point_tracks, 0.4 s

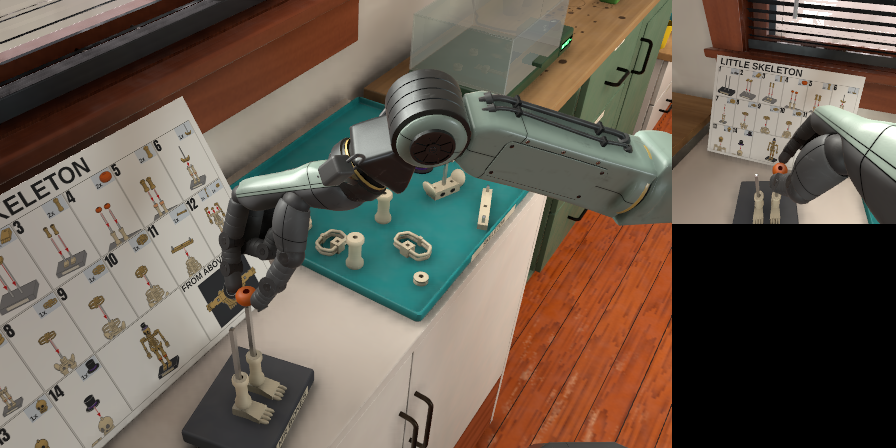R -92 66 722, -31 91 26, -75 -40 52, 8, tips 20 38 149, 21 77 150, 9 53 81, -13 50 72. Camera 694, 0 -78 -63
0: (281.0, 180.2, 0.691)
1: (257.7, 290.8, 0.715)
2: (239.9, 279.1, 0.729)
3: (0.020, 0.038, 0.149)
4: (0.021, 0.077, 0.150)
5: (0.009, 0.053, 0.081)
6: (-0.013, 0.050, 0.072)

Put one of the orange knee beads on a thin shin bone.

0: (281.6, 186.6, 0.696)
1: (255.7, 294.7, 0.721)
2: (243.0, 286.2, 0.732)
3: (0.020, 0.042, 0.148)
4: (0.021, 0.072, 0.149)
5: (0.008, 0.053, 0.081)
